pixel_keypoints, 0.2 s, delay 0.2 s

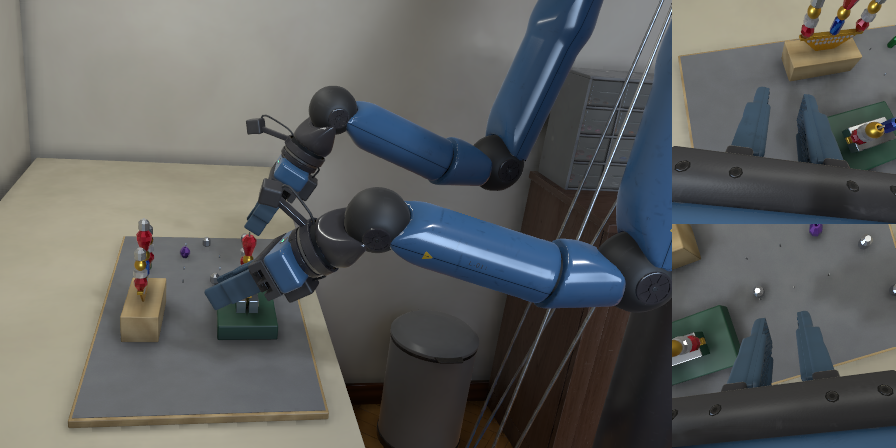R -131 -4 1100, -57 77 28, -2 -36 93, 26. L -141 83 844, -84 39 36, 24 -32 91, 28. Camera 514, 9 -93 -36

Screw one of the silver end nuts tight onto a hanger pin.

R414403553392503560398489558 L465543500
